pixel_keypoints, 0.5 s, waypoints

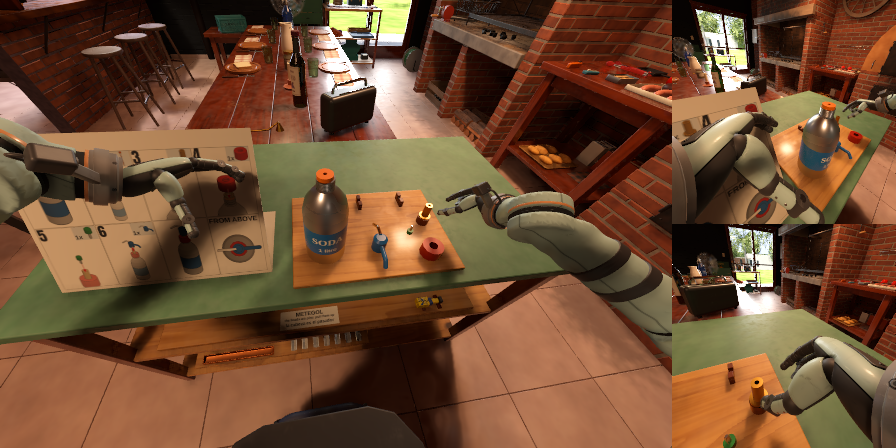R 265 -45 537, -56 17 81, 60 -59 54, 28, tips 13 11 104, 13 67 105, 5 36 62. L -172 -32 341, 71 57 42, -21 74 -64, 81, tips 13 24 95, 17 -102 96, 4 -104 97. Base. Camera 465, 4 -65 -76

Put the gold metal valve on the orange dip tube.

R654453539597480536603466528t500504500i500496500m500500500 L302384501t500500500m500500500 B500500500
